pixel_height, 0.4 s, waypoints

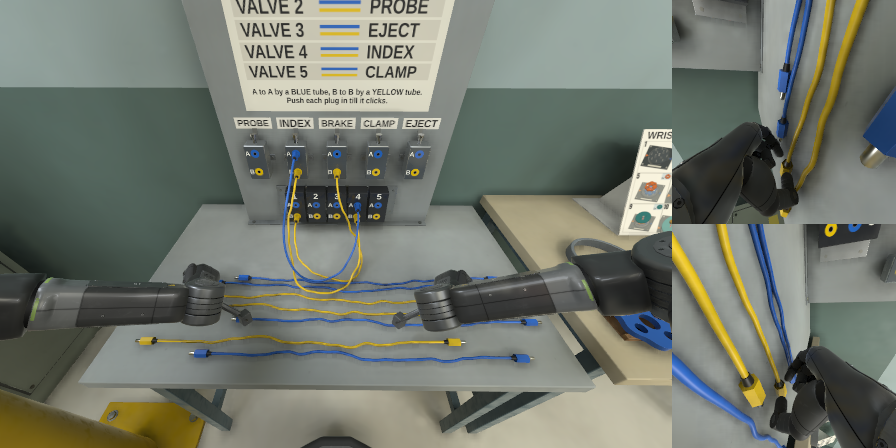R 319 552 331, 72 69 -3, 3 0 100, 13, tips 17 27 107, 17 67 108, 6 44 74, -10 40 66, -22 39 60. L -372 556 356, -72 69 4, -6 0 -100, 13, tips 17 -27 107, 17 -67 108, 6 -43 74, -10 -40 66, -21 -39 59. Base. Head 0 38. Camera 561, 0 66 75, 100 0 0

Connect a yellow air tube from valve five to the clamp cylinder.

R460302000500500500501t500500500i500500500m500500500r500500500l500500500 L193294000t500500500i500500500m500499500r500500500l500500500 B500500500
